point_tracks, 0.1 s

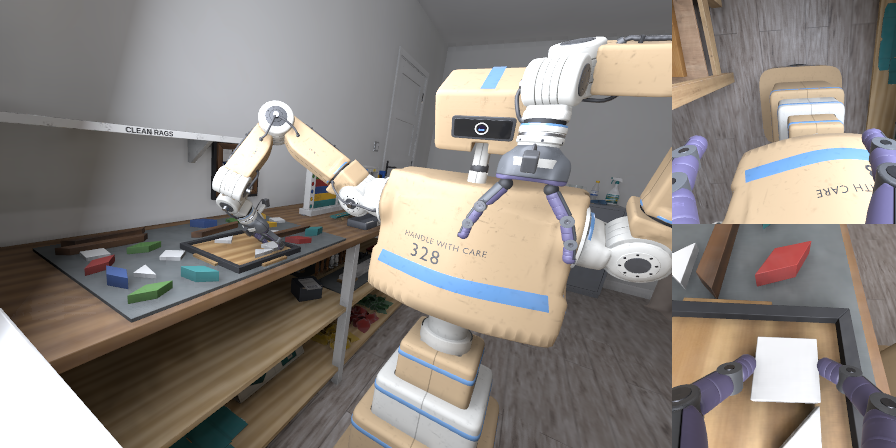R -212 66 1016, 30 59 75, 84 21 -49, 50, tips 0 -31 146, 0 35 147. L 281 28 487, -11 96 24, -83 -22 51, 126, tips 0 75 146, 0 -74 147. Base. Camera 1145, 11 -96 -24
0: (252.6, 221.5, 0.925)
1: (263.1, 240.4, 1.033)
2: (278.7, 245.5, 0.998)
3: (0.000, -0.031, 0.146)
4: (0.000, 0.035, 0.147)
10: (532.3, 164.2, 0.458)
11: (464.1, 230.0, 0.525)
12: (568.5, 253.5, 0.449)
13: (0.000, 0.075, 0.146)
14: (0.000, -0.074, 0.147)
base: (0.000, 0.000, 0.000)

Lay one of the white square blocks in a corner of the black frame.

0: (252.6, 222.1, 0.926)
1: (264.7, 241.5, 1.030)
2: (276.9, 245.6, 1.003)
3: (0.000, -0.026, 0.145)
4: (0.000, 0.026, 0.146)
10: (532.4, 164.2, 0.458)
11: (464.1, 229.9, 0.525)
12: (568.5, 253.4, 0.450)
